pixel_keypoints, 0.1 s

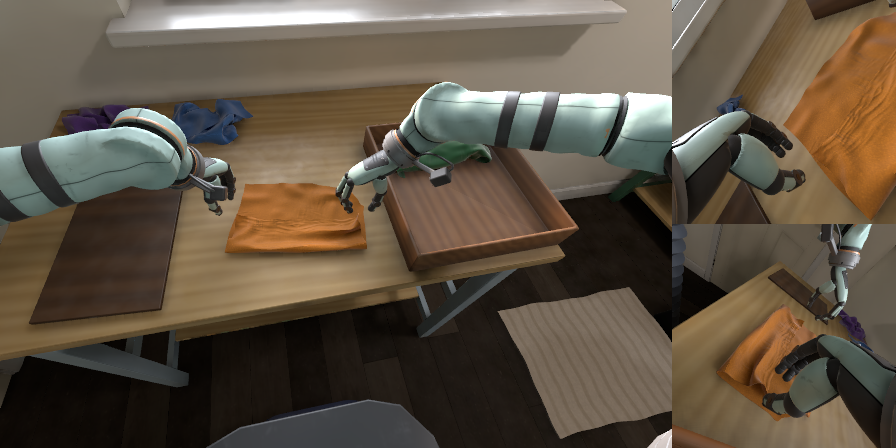R 46 -32 552, -4 66 75, -100 -2 -4, 27, tips 12 20 105, 18 59 105, 3 59 105. L -205 -40 542, -7 65 75, -16 74 -65, 27, tips 12 -19 104, 18 -59 105, 3 -59 105. Base. Camera 492, 5 -54 -84

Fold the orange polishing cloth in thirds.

R530384488536464499508463499t500499500i500499500m500500500 L368376491379473500393443501t500500500i500500500m500501500 B500500500
